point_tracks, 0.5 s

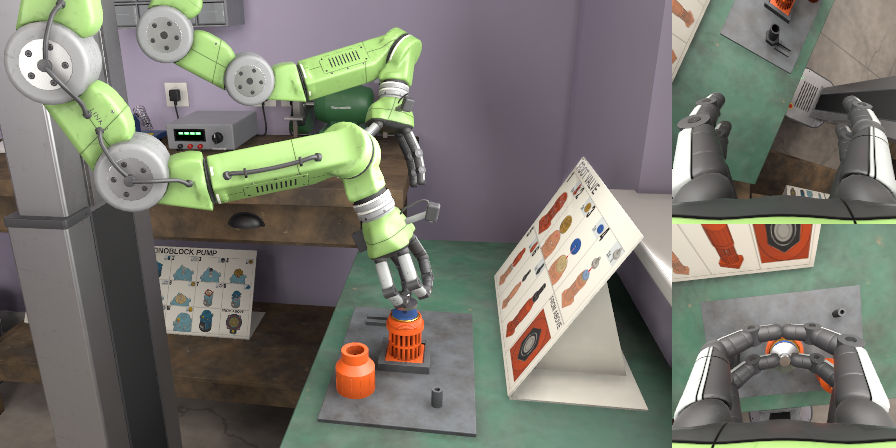R 129 115 964, 44 88 20, -26 34 -90, 0, tips 18 -8 130, 18 5 130, -18 14 131, -18 -13 131. L 93 -100 1221, -13 99 -11, -95 -16 -28, 126, tips 18 74 147, 18 -74 147, -18 -74 147, -18 74 147. Base. Camera 564, -3 -94 -34
0: (385.4, 229.5, 0.940)
1: (418.6, 294.0, 0.973)
2: (416.8, 299.7, 0.955)
3: (0.018, -0.008, 0.130)
4: (0.018, 0.005, 0.130)
5: (-0.018, 0.014, 0.131)
6: (-0.018, -0.013, 0.131)
10: (389.8, 113.6, 1.234)
11: (347.4, 165.3, 1.201)
12: (415.9, 178.8, 1.242)
13: (0.018, 0.074, 0.147)
14: (0.018, -0.074, 0.147)
15: (-0.018, -0.074, 0.147)
16: (-0.018, 0.074, 0.147)
base: (0.000, 0.000, 0.000)

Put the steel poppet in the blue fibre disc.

0: (385.4, 238.1, 0.944)
1: (418.5, 302.0, 0.977)
2: (416.7, 307.8, 0.959)
3: (0.018, -0.006, 0.130)
4: (0.018, 0.002, 0.129)
5: (-0.018, 0.009, 0.129)
6: (-0.018, -0.008, 0.129)
10: (389.9, 113.6, 1.234)
11: (347.5, 165.3, 1.201)
12: (415.9, 178.9, 1.242)
